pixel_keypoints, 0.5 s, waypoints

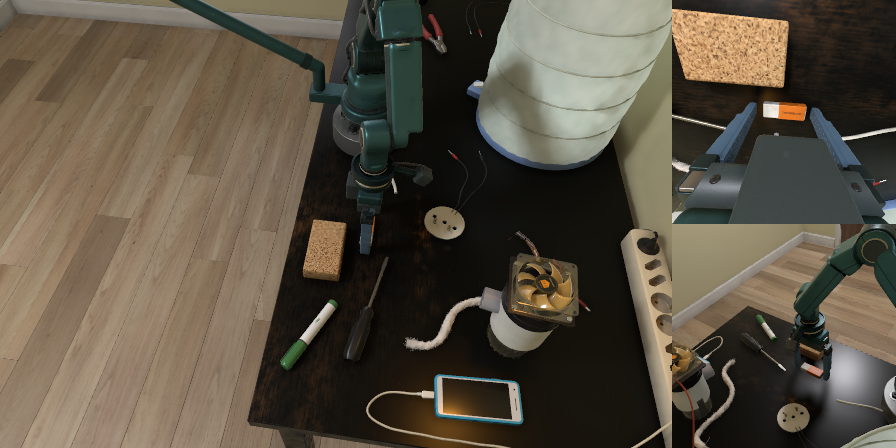R 60 7 923, 0 59 81, 15 -80 58, 80. Camera 1519, -1 -58 -81

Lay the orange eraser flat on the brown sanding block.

R534442500529527509533482491
